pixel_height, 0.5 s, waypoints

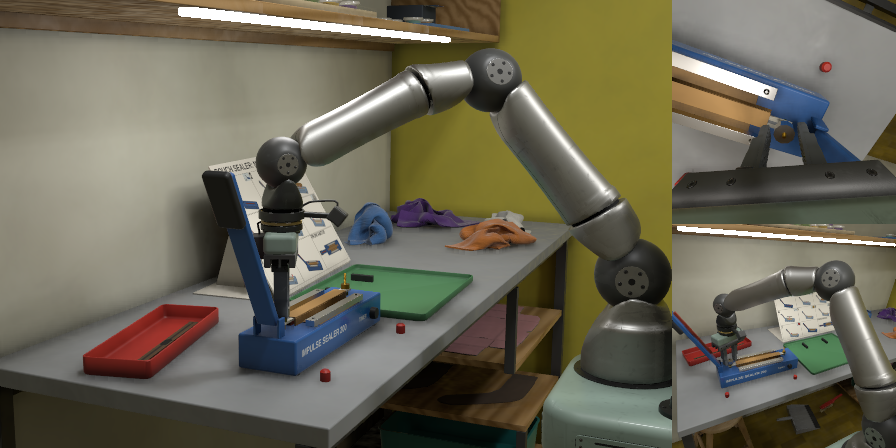R -82 358 1359, 0 100 0, 0 0 -100, 33. Camera 452, 0 17 99, 100 -1 0

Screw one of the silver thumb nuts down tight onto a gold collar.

R281306093500522500467
